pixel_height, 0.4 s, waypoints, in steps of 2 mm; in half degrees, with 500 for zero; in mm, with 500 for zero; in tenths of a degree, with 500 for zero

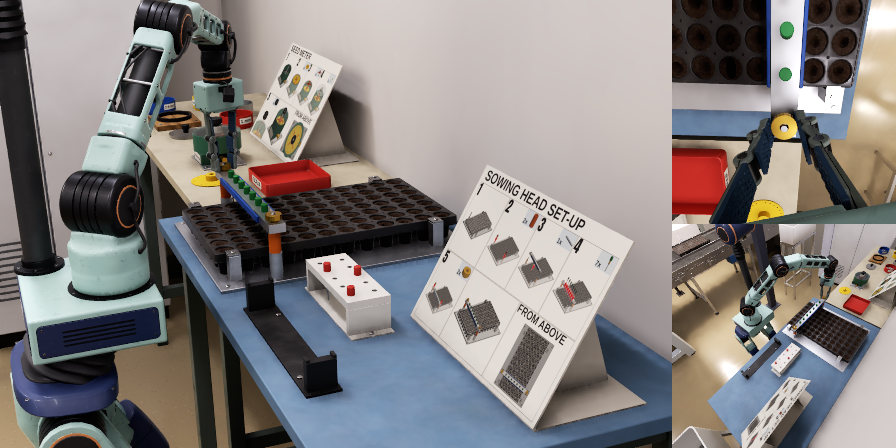R -275 629 2209, 0 100 0, -79 0 -61, 30. Base. Camera 1656, -1 34 94, 100 4 0

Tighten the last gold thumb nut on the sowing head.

R223160513500501500520 B500500500
